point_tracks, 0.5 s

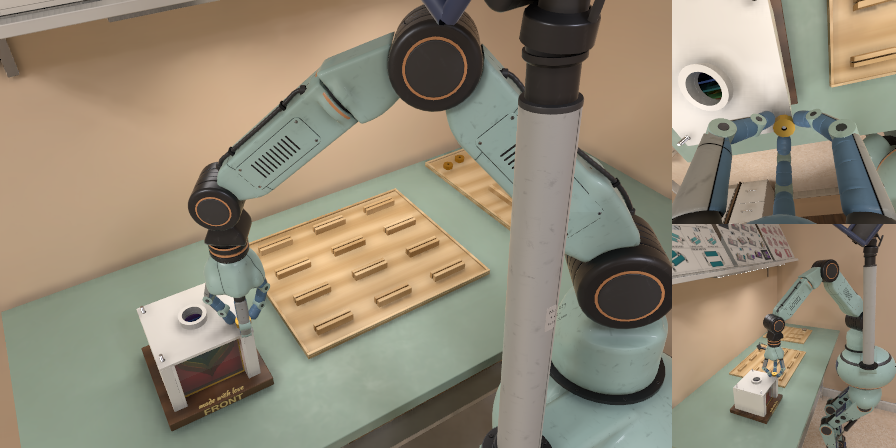R -155 158 962, 3 78 62, 97 12 -20, 26, tips 0 -21 146, 18 10 147, -18 10 147. Base. Camera 876, -4 -78 -62
0: (231.6, 264.6, 0.888)
1: (228.8, 316.0, 0.967)
2: (254.7, 320.1, 0.958)
3: (0.000, -0.021, 0.146)
4: (0.018, 0.010, 0.147)
5: (-0.018, 0.010, 0.147)
base: (0.000, 0.000, 0.000)

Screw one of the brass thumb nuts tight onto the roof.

0: (231.9, 264.6, 0.888)
1: (237.0, 313.5, 0.970)
2: (246.6, 322.2, 0.955)
3: (0.000, -0.014, 0.144)
4: (0.009, 0.006, 0.143)
5: (-0.009, 0.005, 0.143)
